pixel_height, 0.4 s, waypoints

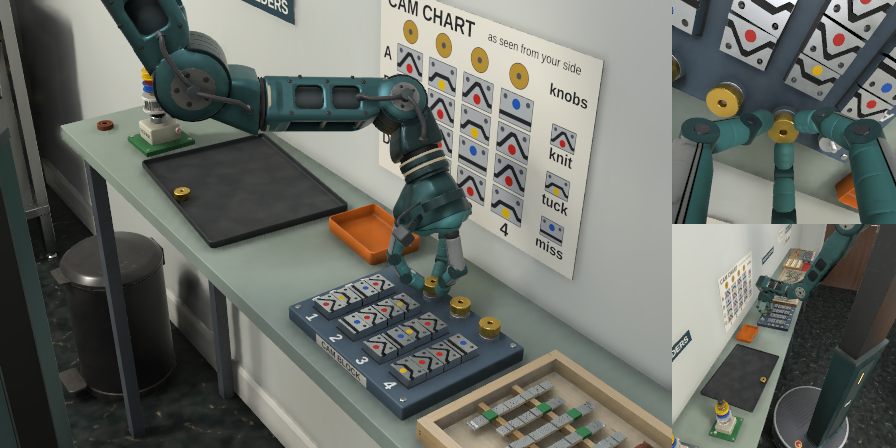R 123 678 1018, 5 100 0, -53 2 84, 21, tips 0 -19 151, 16 9 151, -17 10 151. Base. Camera 729, -1 50 87, 100 1 0

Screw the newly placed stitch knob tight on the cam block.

R432279051509600493484t500510495i487492493m515491492 B500500500
